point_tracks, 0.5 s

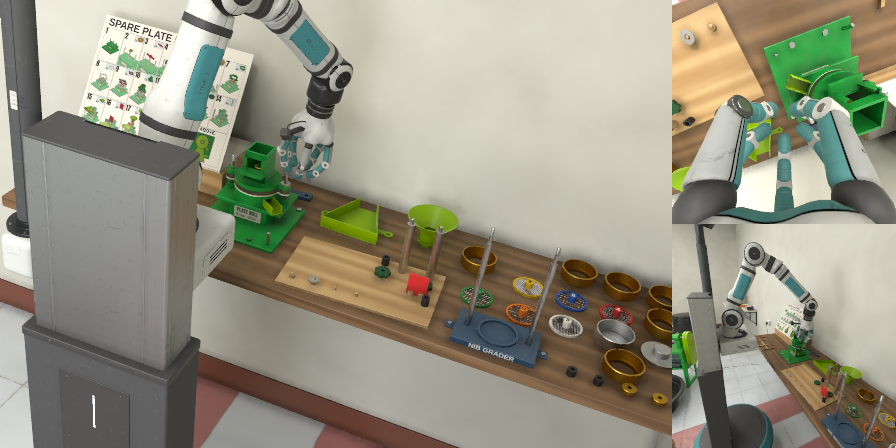R -82 -128 1918, -29 77 57, 6 -58 81, 33, tips 0 -25 147, 23 -8 147, 14 20 147, -14 20 147, -23 -8 147. Base. Camera 1119, 13 -84 -53
0: (313.7, 122.2, 1.850)
1: (298.0, 172.7, 1.896)
2: (300.2, 160.4, 1.940)
3: (0.000, -0.025, 0.147)
4: (0.023, -0.008, 0.147)
5: (0.014, 0.020, 0.147)
6: (-0.014, 0.020, 0.147)
7: (-0.023, -0.008, 0.147)
base: (0.000, 0.000, 0.000)

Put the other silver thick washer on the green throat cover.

0: (319.6, 168.2, 1.798)
1: (308.6, 220.9, 1.842)
2: (310.5, 207.6, 1.886)
5: (0.015, 0.020, 0.147)
7: (-0.023, -0.007, 0.147)
